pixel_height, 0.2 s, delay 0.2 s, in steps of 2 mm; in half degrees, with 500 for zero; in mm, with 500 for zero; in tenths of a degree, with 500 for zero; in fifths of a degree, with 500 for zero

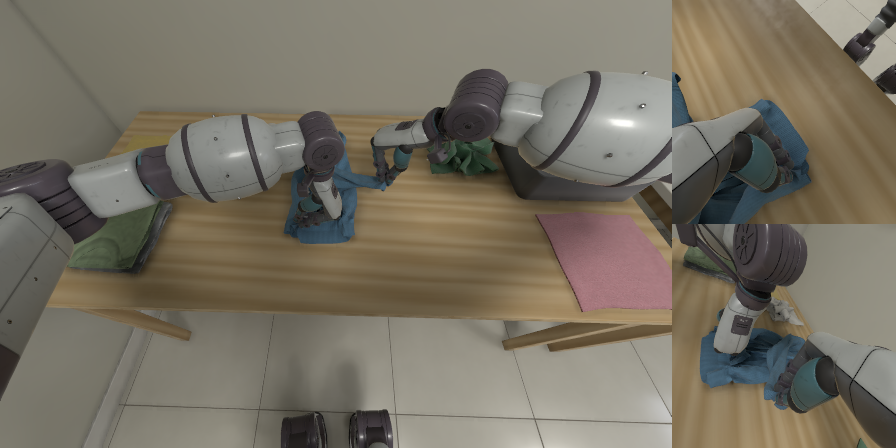R 124 464 443, 0 100 1, -76 -1 65, 0, tips 21 48 154, 31 63 155, 6 60 155. L -88 565 375, -65 76 3, -76 -65 4, 0, tips 20 -46 154, 30 -61 154, 6 -60 154. Base. Head -5 57. Camera 1385, 0 84 54, 100 0 0

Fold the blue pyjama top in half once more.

R385174461500500500501t504531487i497479491m501491495 L303218412500500500541t502520499i499474501m500474500 B500500500 E501500
